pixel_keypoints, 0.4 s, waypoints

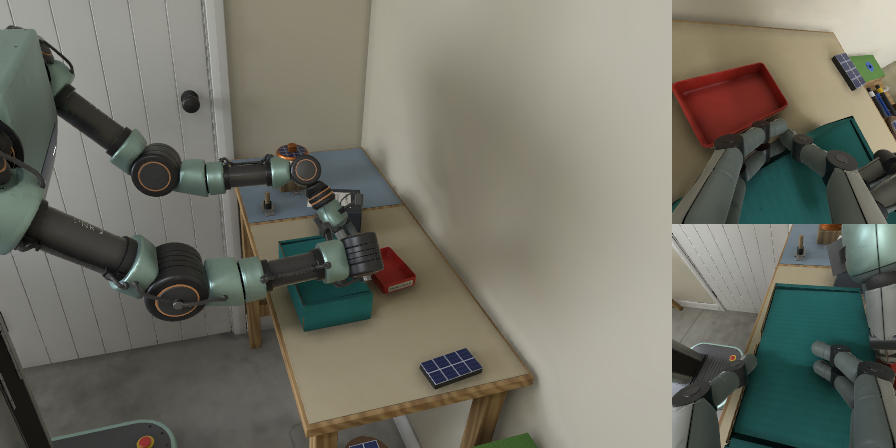R -47 101 1174, -39 20 90, 87 -23 43, 60, tips 0 -38 146, 12 37 147, -12 40 147. L 54 78 1250, 53 84 10, -16 22 -96, 0, tips 0 5 144, 12 -5 146, -12 -4 147. Base. Camera 836, 4 -83 -56

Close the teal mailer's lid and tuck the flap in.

R503554476468567483495557476t500508500i500492500m500492500 L498465491524535482527526503t500519501i500482500m500481500
